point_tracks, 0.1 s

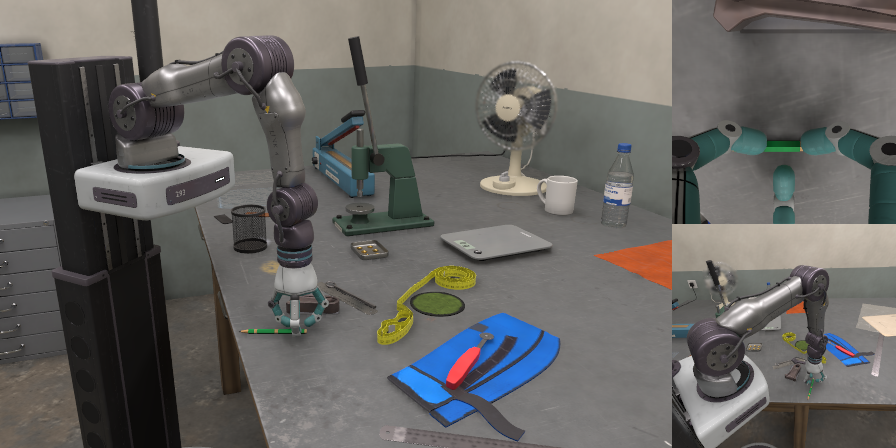R -67 184 1068, 2 95 31, 86 14 -49, 26, tips 0 -20 111, 17 10 111, -17 10 111. Camera 1386, -1 -95 -32
0: (294.3, 264.4, 1.030)
1: (286.4, 324.5, 1.079)
2: (308.0, 330.5, 1.057)
3: (0.000, -0.020, 0.111)
4: (0.017, 0.010, 0.111)
5: (-0.017, 0.010, 0.111)

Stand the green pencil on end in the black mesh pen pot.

0: (294.2, 267.4, 1.032)
1: (286.6, 327.2, 1.081)
2: (308.1, 333.1, 1.059)
3: (0.000, -0.020, 0.112)
